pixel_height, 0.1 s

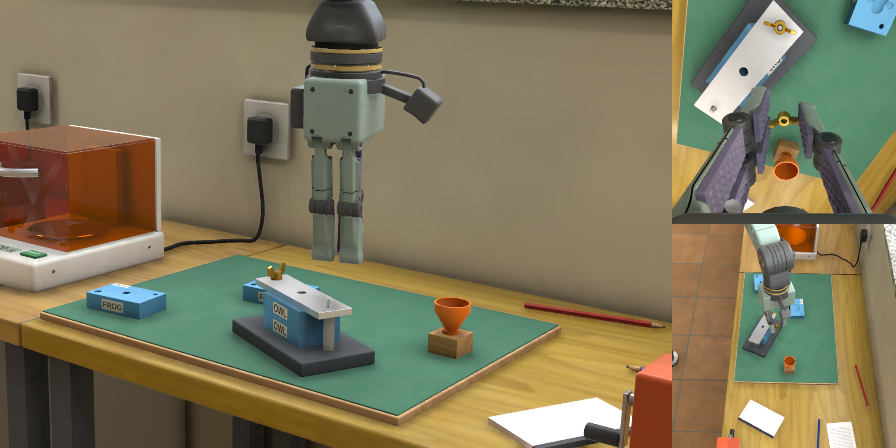R 13 239 990, 1 100 1, 29 -1 96, 23. Camera 346, 1 22 97, 100 -3 0

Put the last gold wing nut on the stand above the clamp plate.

R329242113499487501494
